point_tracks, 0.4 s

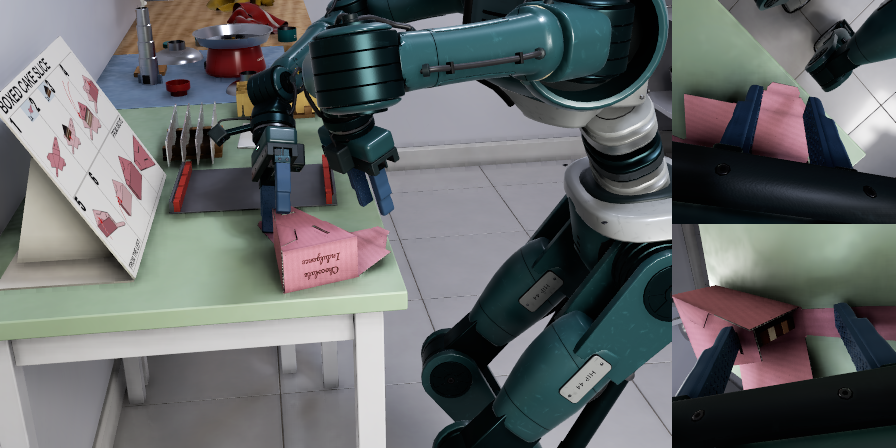R -89 -13 1345, 5 95 -31, -29 31 90, 82. L 56 -33 1296, 28 79 55, 61 29 -73, 36. Base. Camera 555, -4 -92 -39
0: (272.4, 140.1, 1.382)
1: (282.9, 203.0, 1.298)
2: (267.1, 225.2, 1.391)
10: (351.6, 128.6, 1.231)
11: (386.8, 205.1, 1.276)
12: (361.5, 194.4, 1.317)
base: (0.000, 0.000, 0.000)

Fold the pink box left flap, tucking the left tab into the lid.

0: (272.5, 145.0, 1.386)
1: (283.3, 207.6, 1.301)
2: (267.5, 230.0, 1.394)
10: (381.5, 126.0, 1.262)
11: (396.8, 209.7, 1.294)
12: (374.1, 200.1, 1.330)
